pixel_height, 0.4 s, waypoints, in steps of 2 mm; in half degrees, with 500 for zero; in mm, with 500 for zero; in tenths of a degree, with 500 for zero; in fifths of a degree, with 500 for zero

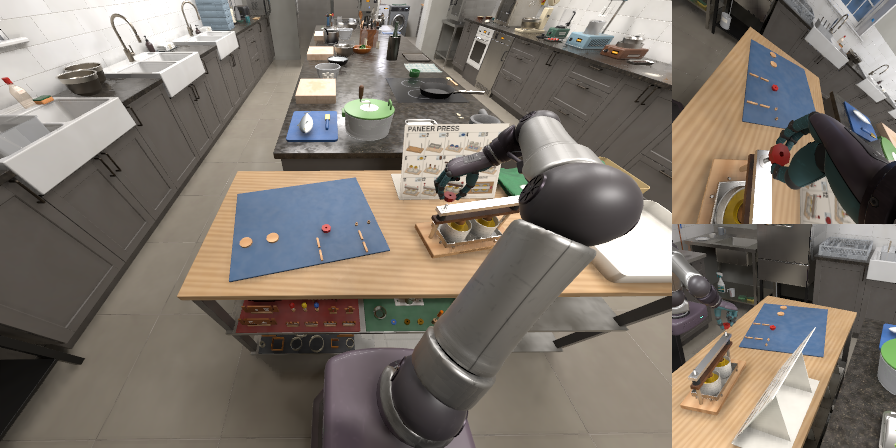R 340 440 512, 0 100 0, -97 0 25, 27, tips 15 25 124, 24 67 125, 6 66 125, -10 43 56, -22 42 51. Base. Head 0 48. Camera 1511, 0 74 67, 100 0 0

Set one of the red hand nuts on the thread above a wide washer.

R448197530500500500485t502518495i498489497m500493498r500499500l500500500
